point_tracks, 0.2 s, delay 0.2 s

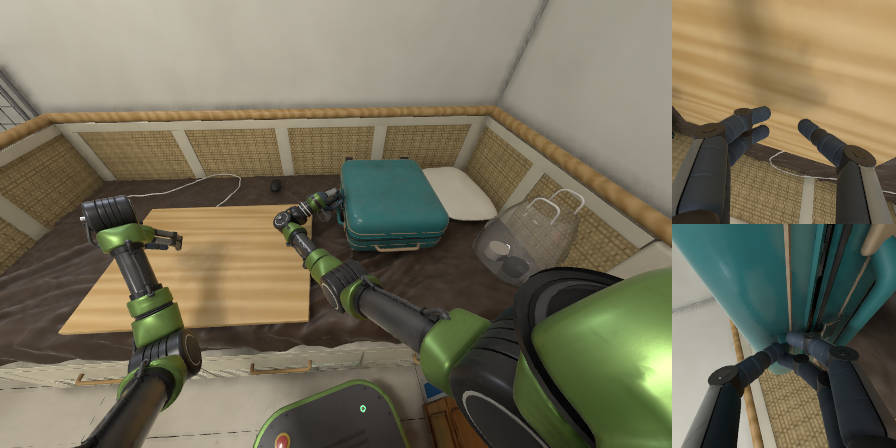R 15 -105 883, 73 -27 62, -32 67 67, 0, tips 0 -8 144, 12 11 147, -12 -2 144. L -525 68 709, 17 34 93, -97 21 11, 30, tips 0 24 145, 12 -23 146, -12 -23 146. Base. Head -18 46. Camera 701, 0 -69 -72
0: (314.6, 202.7, 0.808)
1: (339.6, 194.4, 0.876)
2: (337.9, 198.2, 0.890)
3: (0.000, -0.008, 0.144)
4: (0.012, 0.011, 0.147)
5: (-0.012, -0.002, 0.144)
10: (130.8, 233.5, 0.598)
11: (162.3, 246.2, 0.712)
12: (176.4, 243.1, 0.707)
13: (0.000, 0.024, 0.145)
14: (0.012, -0.023, 0.146)
15: (-0.012, -0.023, 0.146)
base: (0.000, 0.000, 0.000)
head: (-0.313, 0.803)

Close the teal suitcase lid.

0: (314.6, 203.1, 0.811)
1: (339.5, 194.7, 0.879)
2: (337.8, 198.6, 0.892)
3: (0.000, 0.001, 0.140)
4: (0.012, -0.007, 0.138)
5: (-0.012, -0.007, 0.141)
10: (130.8, 233.4, 0.598)
11: (162.3, 246.2, 0.712)
12: (176.5, 243.0, 0.707)
13: (0.000, 0.025, 0.145)
